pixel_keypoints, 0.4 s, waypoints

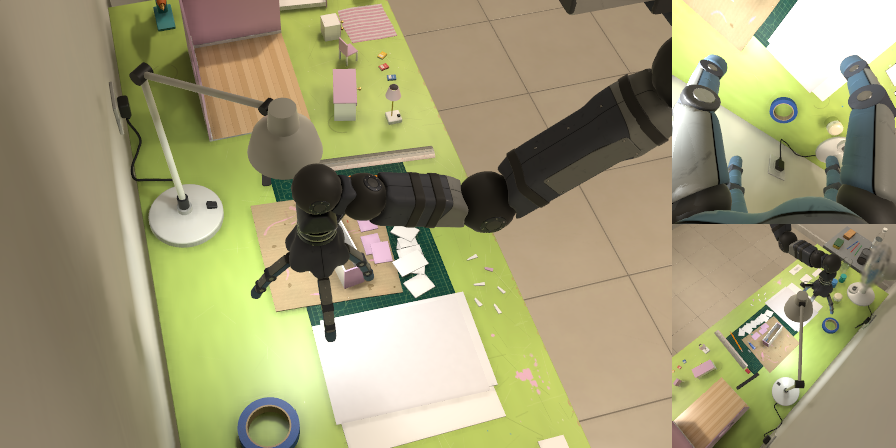R -30 98 1417, -1 59 81, 21 79 -57, 150, tips 0 -86 147, 86 0 147, 0 101 138, -101 0 138. Base. Camera 1499, 0 -59 -81

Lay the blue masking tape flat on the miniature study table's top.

R475547507480549507455673503t500500500m500500500r500500500
